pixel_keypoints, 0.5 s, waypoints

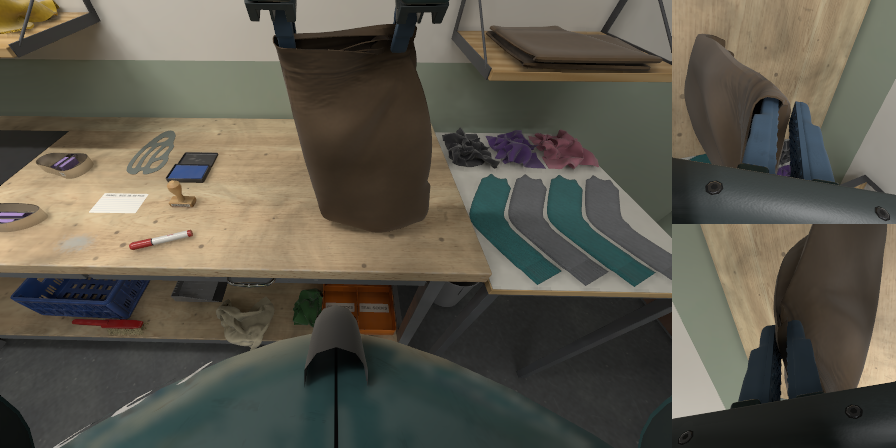R 84 -248 362, 0 16 99, 2 99 -16, 7. L -64 -247 358, -1 16 99, 1 -99 16, 11. Base. Head 0 49. Camera 1183, 0 -66 -75

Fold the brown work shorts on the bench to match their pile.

R590134536561276514563295506 L431131537452274515450295505 B501500500 E501500
